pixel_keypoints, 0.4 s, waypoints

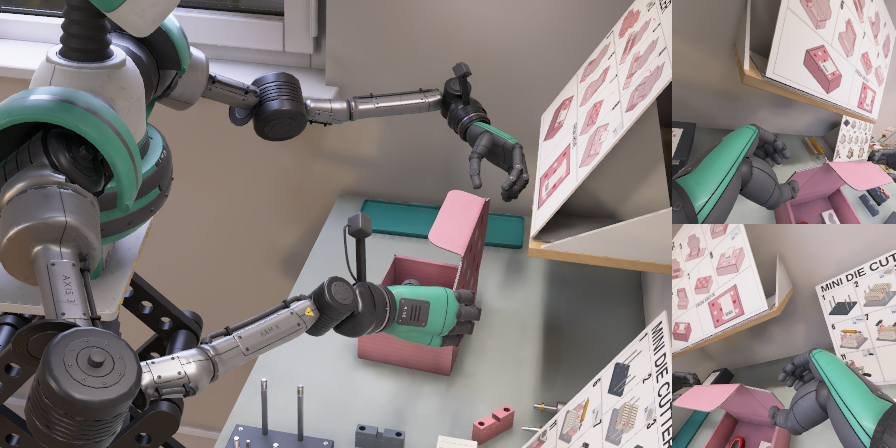R 145 97 1306, 28 -2 96, 95 16 -28, 36, tips 15 21 124, 21 72 125, 4 73 125, -13 73 122, -28 75 109. L 261 -66 1609, -28 79 -55, -95 -16 26, 32, tips 15 -23 124, 21 -70 126, 4 -70 125, -12 -71 121, -27 -73 110. Base. Camera 1704, 2 -88 -48

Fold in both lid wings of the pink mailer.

R591617509589599507626609509t500503500i500498500m500498500r500497500l500497500 L665368498639444497666450498t500496500i500503500m500503500r499502500l500502500 B500500500
